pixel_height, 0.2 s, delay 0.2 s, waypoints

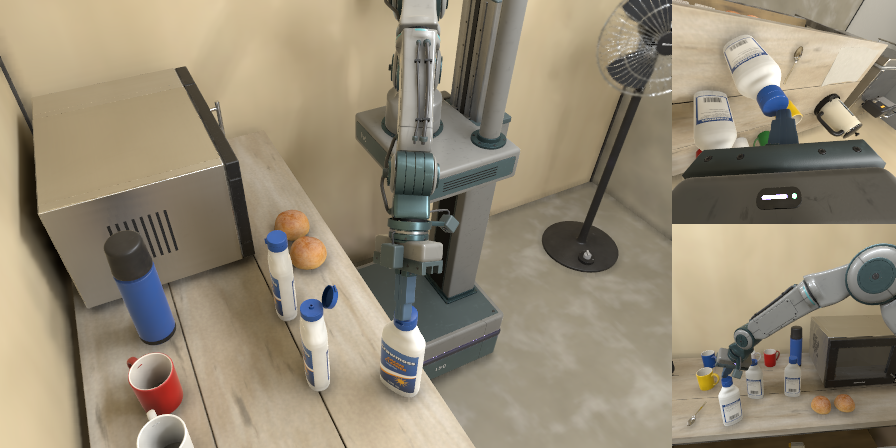R 92 695 557, -7 81 -58, 62 -42 -66, 0. Camera 925, -2 67 74, 100 3 0

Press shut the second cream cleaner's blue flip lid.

R401305242504500500501
